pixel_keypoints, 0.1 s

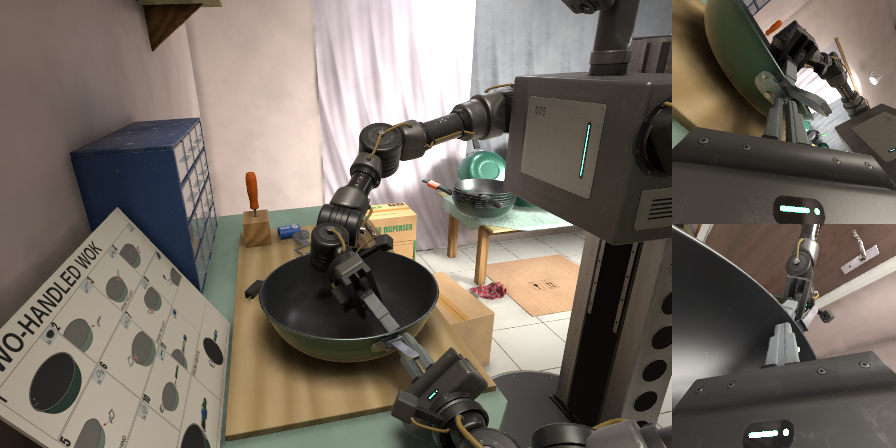R 86 161 640, 47 55 -68, -27 -65 -71, 0. L 105 182 617, -30 -41 86, 67 -73 -12, 7. Base. Camera 475, -5 -93 -36

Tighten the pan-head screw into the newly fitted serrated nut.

R516580497559655496552653497 L611773503573671503564686502 B500500500
